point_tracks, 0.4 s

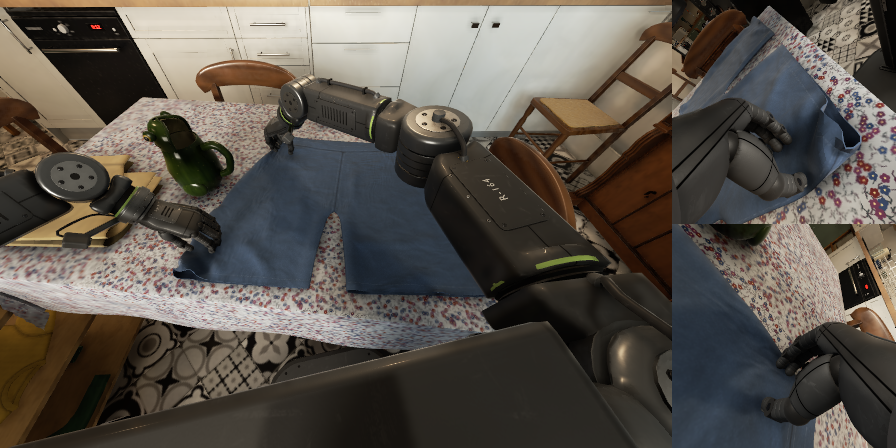R -153 -214 646, 7 42 90, -92 -32 22, 33, tips 12 16 104, 18 62 105, 3 62 105, -11 62 102, -23 64 92. L -279 48 461, 0 58 82, -100 0 1, 33, tips 13 -17 104, 18 -62 105, 3 -63 105, -11 -63 103, -23 -65 91. Base. Head -11 54. Camera 376, 0 -58 -81
0: (267.9, 112.7, 0.538)
1: (290.1, 151.1, 0.640)
2: (274.1, 146.5, 0.652)
3: (0.012, 0.016, 0.104)
4: (0.018, 0.062, 0.105)
5: (0.003, 0.062, 0.105)
6: (-0.011, 0.062, 0.102)
7: (-0.023, 0.064, 0.092)
10: (162.6, 209.5, 0.363)
11: (186.5, 246.2, 0.461)
12: (212.3, 246.3, 0.460)
13: (0.013, -0.017, 0.104)
14: (0.018, -0.062, 0.105)
15: (0.003, -0.063, 0.105)
16: (-0.011, -0.063, 0.103)
17: (-0.023, -0.065, 0.091)
base: (0.000, 0.000, 0.000)
head: (-0.199, 0.950)

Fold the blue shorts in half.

0: (269.3, 114.2, 0.540)
1: (285.5, 150.5, 0.647)
2: (279.4, 148.7, 0.651)
3: (0.017, 0.057, 0.087)
4: (0.016, 0.039, 0.098)
5: (0.003, 0.048, 0.101)
6: (-0.011, 0.054, 0.102)
7: (-0.023, 0.056, 0.092)
10: (161.9, 210.6, 0.365)
11: (189.4, 247.0, 0.463)
12: (210.1, 246.9, 0.462)
13: (0.013, -0.022, 0.104)
14: (0.018, -0.056, 0.105)
15: (0.003, -0.057, 0.105)
16: (-0.011, -0.055, 0.102)
17: (-0.023, -0.056, 0.091)
